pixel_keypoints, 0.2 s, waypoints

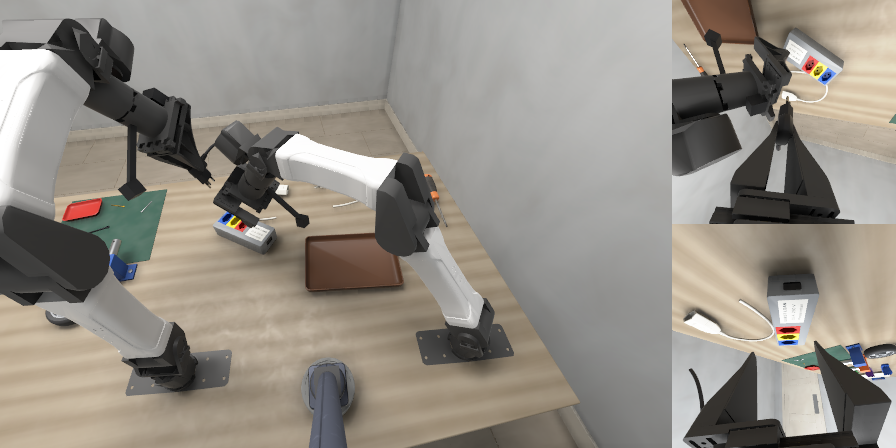R -195 -28 693, -51 32 80, -31 80 -52, 75. L -277 -111 547, 37 20 91, -93 1 37, 16. Camera 639, 0 -62 -79

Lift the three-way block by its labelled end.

R429463521425471520404511518 L297370500355415497364413503
